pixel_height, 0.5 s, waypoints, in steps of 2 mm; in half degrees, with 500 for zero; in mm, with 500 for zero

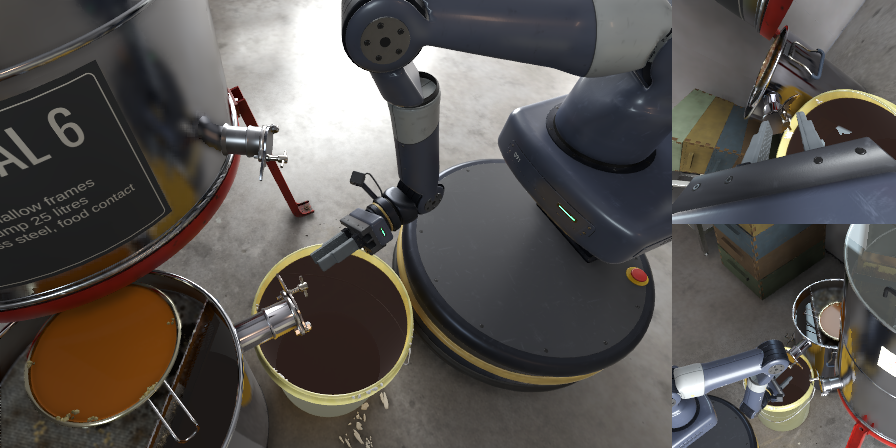R 0 613 346, -81 22 -55, -28 67 68, 37. Camera 1037, 3 82 57, 100 -4 0

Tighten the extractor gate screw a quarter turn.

R321227232565522532500
